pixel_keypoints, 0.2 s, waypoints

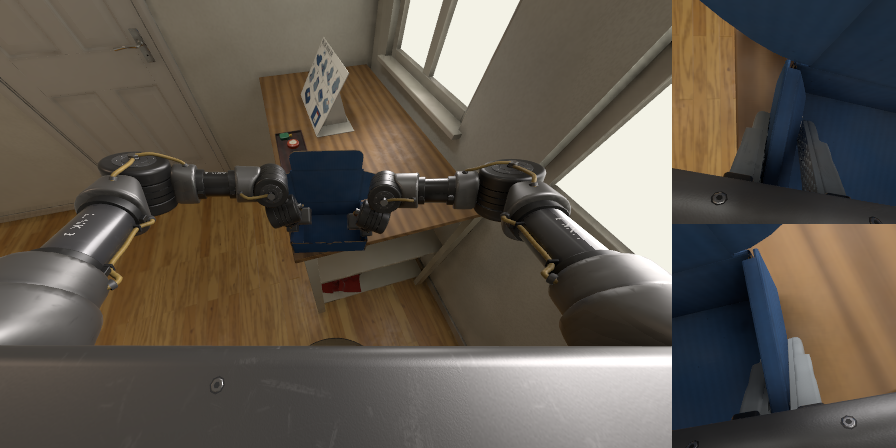R 88 0 779, -3 9 100, 100 -3 3, 9. L -130 -13 768, 0 9 100, 100 -4 0, 25. Base. Head 0 56. Camera 1468, 0 -56 -83

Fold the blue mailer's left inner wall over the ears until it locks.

R531494502523499502528498502 L454489502466494502456495502 B500500500
